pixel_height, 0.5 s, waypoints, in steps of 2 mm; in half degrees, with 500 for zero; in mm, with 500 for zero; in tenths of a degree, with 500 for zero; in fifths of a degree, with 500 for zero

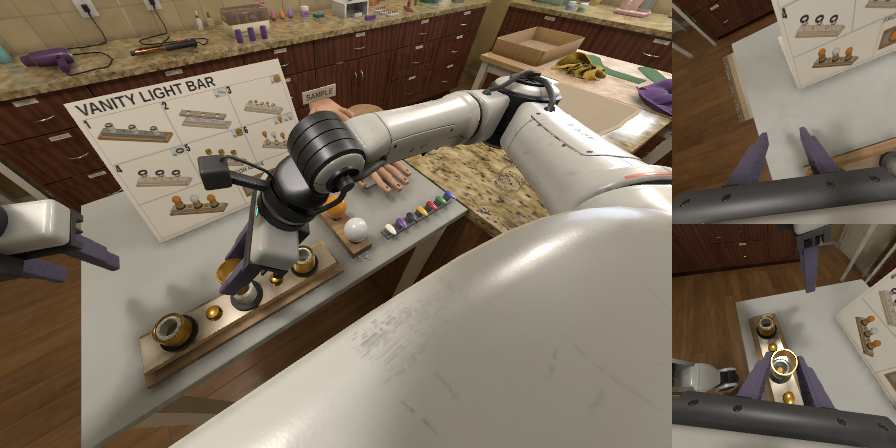R -165 348 178, -60 79 -9, -13 1 99, 44. L -397 341 182, -23 94 25, 92 13 37, 57. Base. Head -32 52. Camera 1331, 0 78 62, 100 0 0

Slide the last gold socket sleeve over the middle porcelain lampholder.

R234277484501494503494 L084267494 B500500500
